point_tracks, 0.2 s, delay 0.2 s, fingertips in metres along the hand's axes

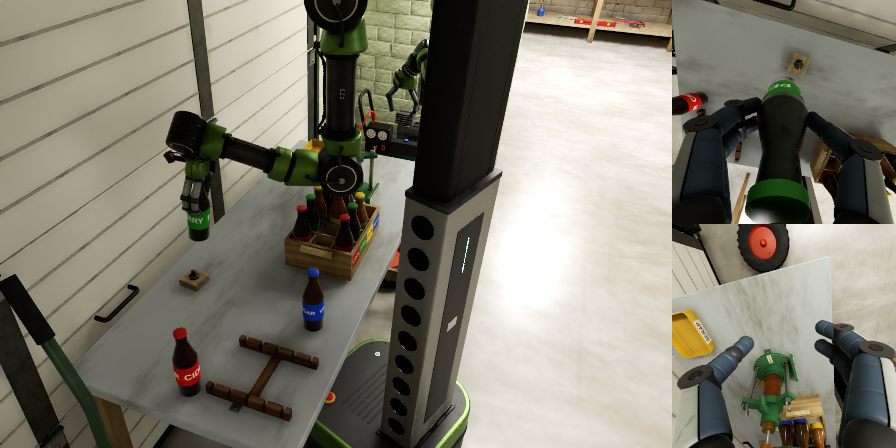R 250 -428 2054, -2 83 56, 88 28 -38, 68, tips 0 -43 145, 12 42 147, -12 42 147. L -341 -54 1360, -16 80 57, 22 -54 81, 46, tips 0 31 144, 12 -31 146, -12 -32 146. Base. Camera 1040, 2 -83 -56
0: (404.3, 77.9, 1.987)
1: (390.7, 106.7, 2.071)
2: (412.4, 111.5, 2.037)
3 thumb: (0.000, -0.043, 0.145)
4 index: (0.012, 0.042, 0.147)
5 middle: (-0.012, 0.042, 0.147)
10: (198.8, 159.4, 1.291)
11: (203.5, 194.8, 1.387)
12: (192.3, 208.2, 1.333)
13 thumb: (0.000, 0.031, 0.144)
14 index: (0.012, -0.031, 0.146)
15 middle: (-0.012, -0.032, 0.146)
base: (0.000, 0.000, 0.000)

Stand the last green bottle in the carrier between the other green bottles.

0: (404.5, 77.9, 1.987)
1: (390.8, 106.7, 2.071)
2: (412.5, 111.5, 2.038)
10: (248.4, 143.2, 1.361)
11: (253.3, 179.4, 1.452)
12: (241.7, 187.9, 1.414)
13 thumb: (0.000, 0.005, 0.136)
14 index: (0.012, -0.010, 0.141)
15 middle: (-0.012, -0.010, 0.140)
